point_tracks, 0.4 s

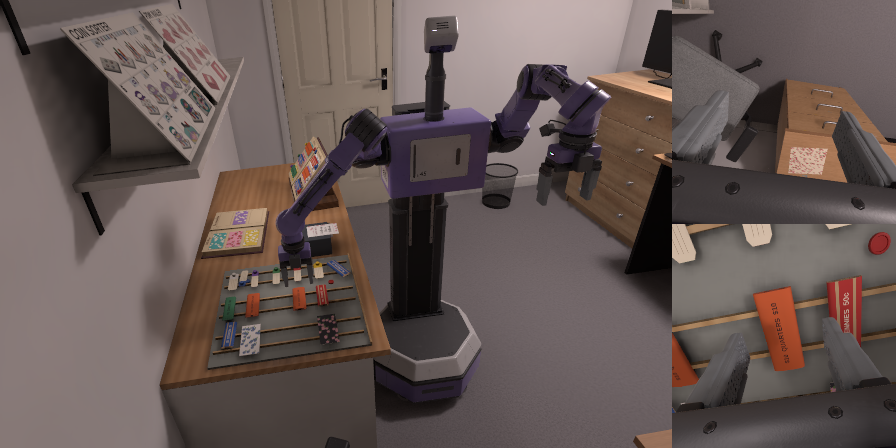R -117 175 1314, 7 86 51, 99 -12 6, 66. L 524 -65 965, 8 86 51, 99 -12 5, 94. Base. Camera 884, -8 -86 -51
0: (292.9, 247.2, 1.253)
1: (283.9, 280.7, 1.312)
2: (311.5, 277.2, 1.317)
10: (574.0, 145.1, 0.905)
11: (586.9, 192.0, 0.968)
12: (539.1, 197.8, 0.962)
base: (0.000, 0.000, 0.000)

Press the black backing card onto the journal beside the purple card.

0: (309.0, 265.2, 1.169)
1: (298.7, 300.3, 1.228)
2: (328.0, 296.3, 1.233)
10: (574.1, 145.1, 0.905)
11: (586.9, 192.1, 0.968)
12: (539.1, 197.8, 0.962)
